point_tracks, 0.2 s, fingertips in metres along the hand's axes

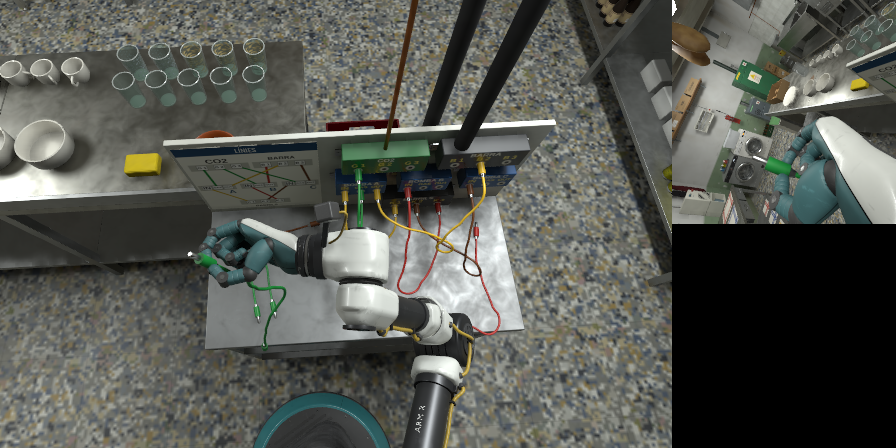R -185 62 572, -85 48 -21, -51 -65 57, 3, tips 18 34 106, 18 58 108, 6 45 62, -11 44 55, -22 42 51. Base. Camera 2003, -1 -36 -93
0: (278.2, 225.9, 0.597)
1: (204.9, 273.5, 0.565)
2: (199.6, 261.7, 0.579)
3 thumb: (0.018, 0.034, 0.106)
4 index: (0.018, 0.058, 0.108)
5 middle: (0.006, 0.045, 0.062)
6 ring: (-0.011, 0.044, 0.055)
7 little: (-0.022, 0.042, 0.051)
base: (0.000, 0.000, 0.000)

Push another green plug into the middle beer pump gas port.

0: (277.6, 226.2, 0.597)
1: (204.0, 273.1, 0.566)
2: (199.3, 262.9, 0.577)
3 thumb: (0.019, 0.043, 0.102)
4 index: (0.020, 0.047, 0.101)
6 ring: (-0.010, 0.043, 0.056)
7 little: (-0.022, 0.042, 0.050)
base: (-0.018, -0.029, 0.000)
